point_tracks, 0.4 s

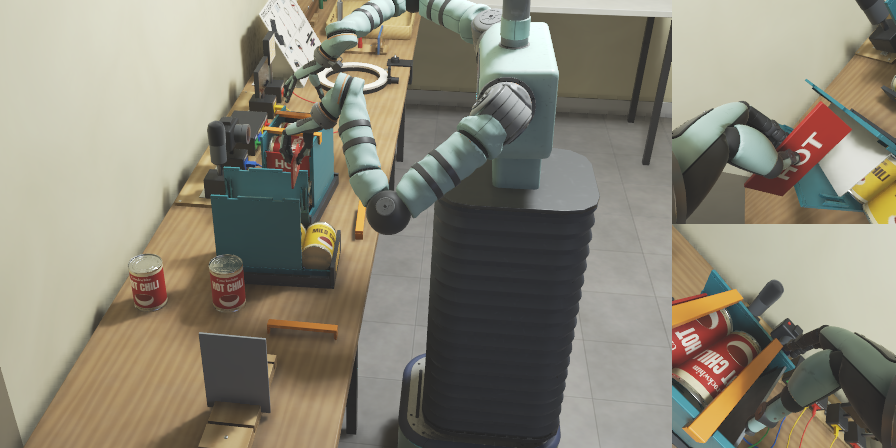R -82 -334 2241, 1 85 53, -99 -7 12, 81, tips 13 -10 103, 18 89 104, 3 90 105. L -93 -144 1889, -13 90 42, 99 16 -3, 0, tips 13 -33 103, 18 -43 105, 4 -44 105. Base. Camera 1177, -1 -85 -53
0: (303.2, 55.9, 2.178)
1: (323.1, 99.5, 2.235)
2: (286.1, 97.7, 2.247)
3: (0.013, -0.010, 0.103)
4: (0.018, 0.089, 0.104)
5: (0.003, 0.090, 0.105)
10: (299.7, 108.4, 1.838)
11: (298.1, 159.8, 1.889)
12: (289.4, 158.4, 1.889)
13: (0.013, -0.033, 0.103)
14: (0.018, -0.043, 0.105)
15: (0.004, -0.044, 0.105)
base: (0.000, 0.000, 0.000)

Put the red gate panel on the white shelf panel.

0: (303.1, 56.0, 2.178)
1: (323.0, 99.5, 2.235)
2: (286.0, 97.7, 2.247)
10: (303.7, 108.8, 1.845)
11: (301.2, 160.0, 1.894)
12: (292.5, 158.4, 1.896)
13: (0.020, -0.071, 0.077)
14: (0.015, -0.016, 0.086)
15: (0.004, -0.028, 0.095)
